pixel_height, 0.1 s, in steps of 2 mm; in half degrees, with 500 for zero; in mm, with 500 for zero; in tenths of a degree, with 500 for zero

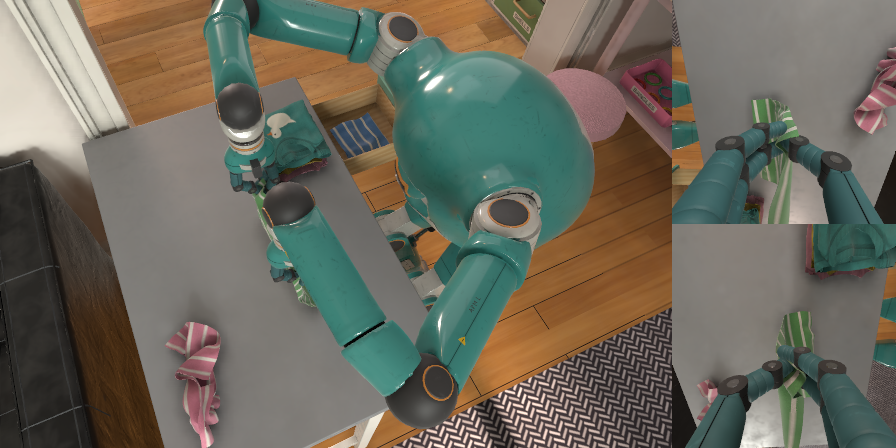R -139 860 567, 0 100 0, 92 0 40, 0, tips 0 3 142, 12 1 147, -12 6 148. L -53 862 386, 1 100 1, -91 1 -41, 0, tips 0 3 146, 12 -5 147, -12 -4 148. Base. Camera 1740, 2 87 50, 100 -2 0

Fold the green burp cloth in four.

R247196433500500501500t500517489i500480489m500477487 L286282433500500500500t500474483i500520490m500522487 B500500500
